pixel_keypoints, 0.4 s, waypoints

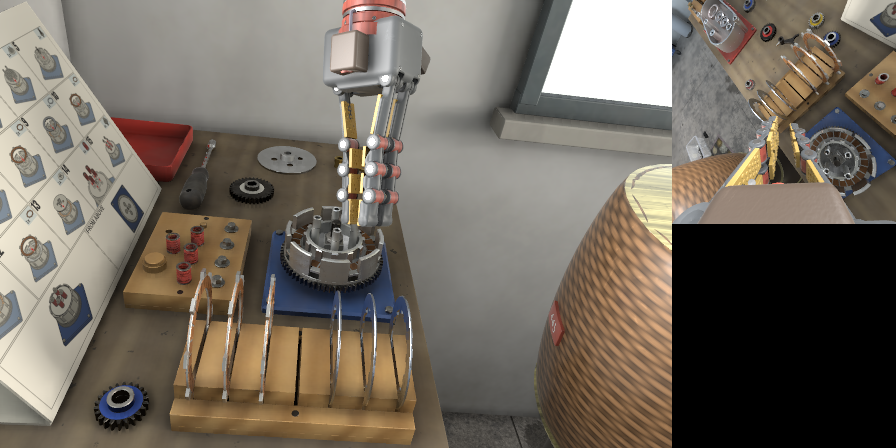R 28 -18 533, -5 100 5, -77 -7 63, 18. Base. Camera 1256, 12 -83 -55

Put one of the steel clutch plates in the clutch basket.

R526333299537531411497522380 B500500500
